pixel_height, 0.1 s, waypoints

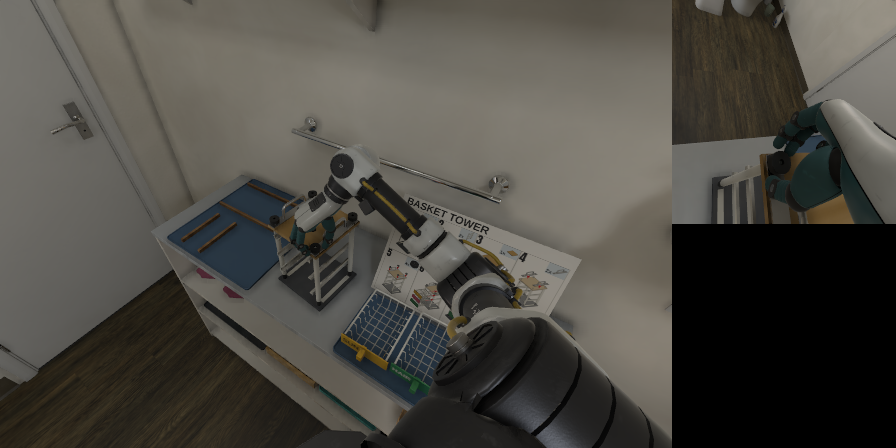R -49 534 493, 0 100 0, -95 0 -31, 30, tips 14 24 124, 24 69 125, 6 69 125, -10 40 66, -22 39 59. Base. Head -43 43. Camera 786, 0 68 73, 100 0 0

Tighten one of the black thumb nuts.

R314246251499501500491t501505500i500496500m500496500r500500500l500500500 B500500500 E501499
